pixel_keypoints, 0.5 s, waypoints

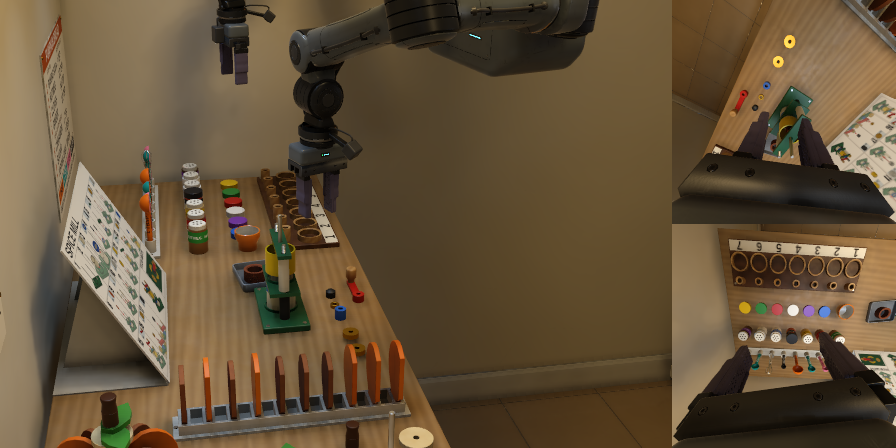R -240 -353 2123, -1 92 40, 41 36 -83, 94. L -34 -31 1633, -1 92 40, -84 20 -50, 42. Base. Camera 868, 1 -92 -40

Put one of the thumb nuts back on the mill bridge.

R396199500390267500406284500 L514467499504568494521549505 B500500500
